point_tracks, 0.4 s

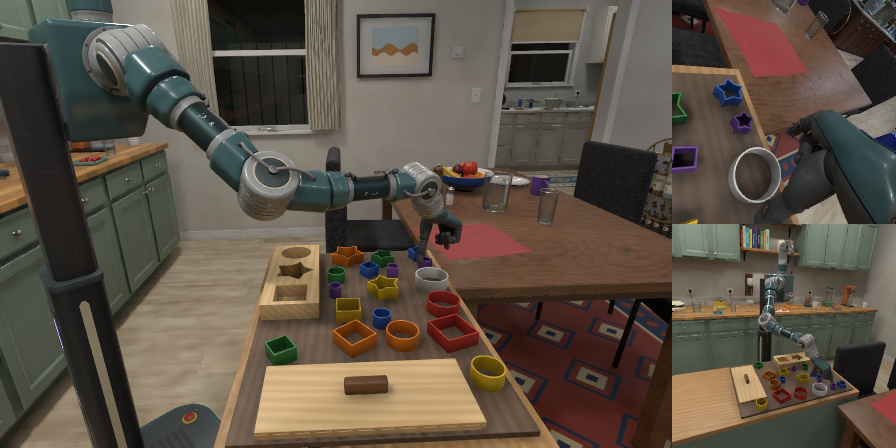R 242 68 946, 1 94 34, 73 -24 63, 71, tips 15 -12 123, 16 105 124, 6 44 74, -10 40 66, -21 39 60. Base. Camera 492, -2 -94 -34
0: (437.3, 204.1, 0.905)
1: (422.5, 256.3, 0.917)
2: (443.7, 245.6, 0.975)
3: (0.015, -0.012, 0.123)
4: (0.016, 0.105, 0.124)
5: (0.006, 0.044, 0.074)
6: (-0.010, 0.040, 0.066)
7: (-0.021, 0.039, 0.060)
base: (0.000, 0.000, 0.000)

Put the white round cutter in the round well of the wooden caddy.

0: (434.2, 216.3, 0.918)
1: (421.6, 267.3, 0.932)
2: (440.6, 257.0, 0.984)
3: (0.015, -0.006, 0.124)
4: (0.015, 0.100, 0.125)
7: (-0.022, 0.039, 0.061)
